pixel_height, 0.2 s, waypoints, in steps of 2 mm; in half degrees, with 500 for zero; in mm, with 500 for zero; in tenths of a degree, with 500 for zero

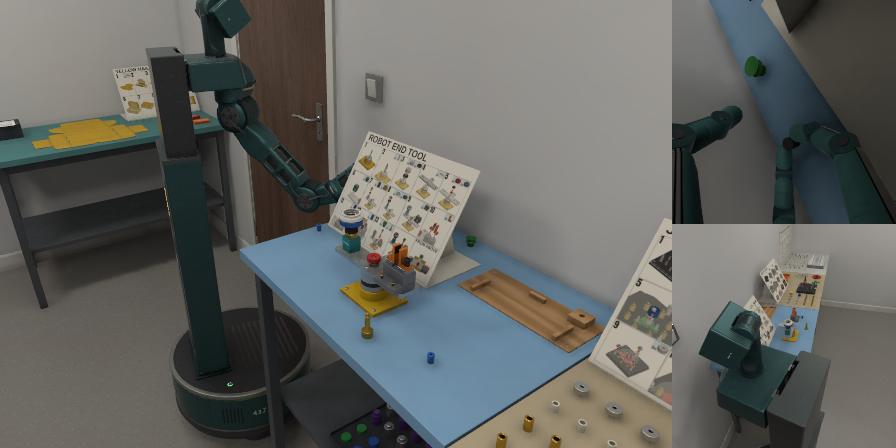R 281 632 1345, 52 76 -38, -62 65 45, 43, tips 0 -56 152, 13 8 153, -15 9 154. Base. Camera 1529, -1 44 90, 100 2 0

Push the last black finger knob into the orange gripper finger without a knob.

R431211450501499502484t500500499i496498499m503498500 B500500500
